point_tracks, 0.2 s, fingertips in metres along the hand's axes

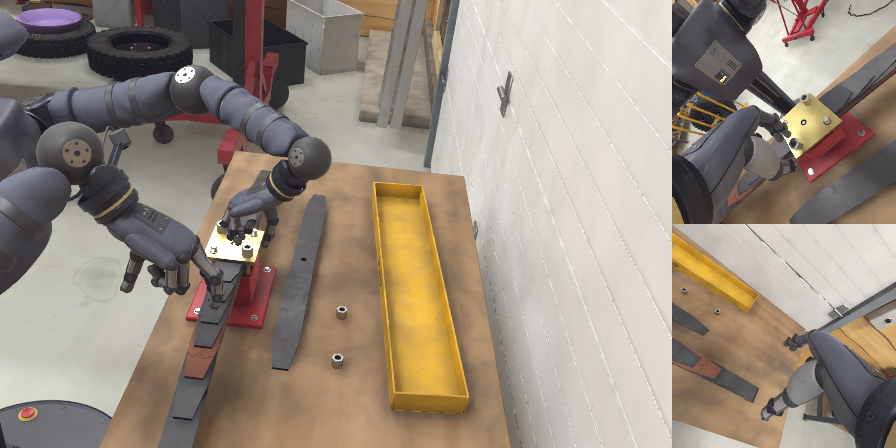R -217 88 901, -8 84 53, 99 12 -4, 96, tips 15 -12 123, 23 106 124, 6 106 125, -10 40 66, -21 39 60. L -157 28 1280, -8 84 53, 97 19 -15, 33, tips 15 -23 124, 24 -70 125, 6 -71 125, -10 -40 66, -22 -39 60. Base. Camera 892, 8 -84 -53
0: (165.9, 212.1, 0.837)
1: (127.1, 283.9, 0.903)
2: (213.5, 295.1, 0.899)
3 thumb: (0.015, -0.012, 0.123)
4 index: (0.023, 0.106, 0.124)
5 middle: (0.006, 0.106, 0.125)
6 ring: (-0.010, 0.040, 0.066)
7 little: (-0.021, 0.039, 0.060)
10: (252.1, 181.5, 1.217)
11: (264.6, 240.3, 1.276)
12: (237.9, 235.0, 1.284)
13 thumb: (0.015, -0.023, 0.124)
14 index: (0.024, -0.070, 0.125)
15 middle: (0.006, -0.071, 0.125)
16 ring: (-0.010, -0.040, 0.066)
17 little: (-0.022, -0.039, 0.060)
base: (0.000, 0.000, 0.000)

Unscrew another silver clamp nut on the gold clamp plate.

0: (166.1, 211.5, 0.837)
1: (127.3, 283.3, 0.904)
2: (213.7, 294.6, 0.899)
6 ring: (-0.010, 0.040, 0.067)
10: (248.3, 184.2, 1.227)
11: (259.4, 243.7, 1.283)
12: (235.2, 235.8, 1.298)
16 ring: (-0.010, -0.041, 0.065)
17 little: (-0.021, -0.039, 0.059)
